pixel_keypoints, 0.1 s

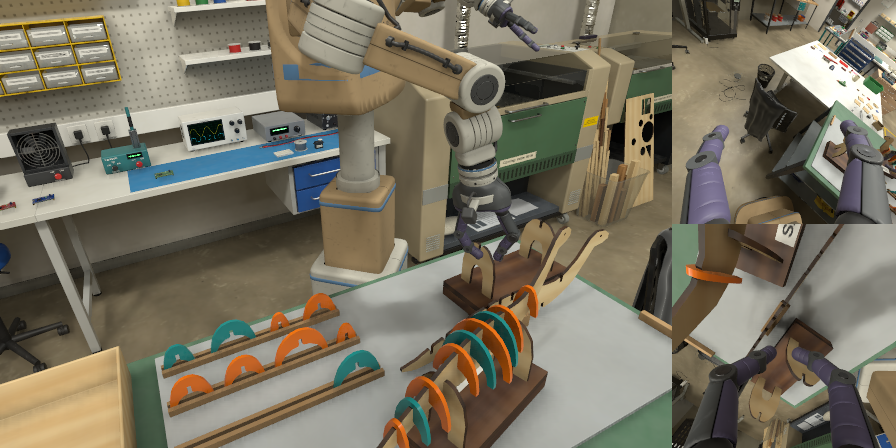R 269 50 786, 26 84 48, -83 -5 56, 17, tips 0 -17 146, 0 17 146. L 540 -505 1215, 64 72 -29, -45 4 -89, 126, tips 0 75 146, 0 -74 147. Base. Camera 619, -6 -87 -49

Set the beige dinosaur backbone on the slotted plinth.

R643463478665551481641545491t500500500i500501500 L663185500694209500697236500 B500500500
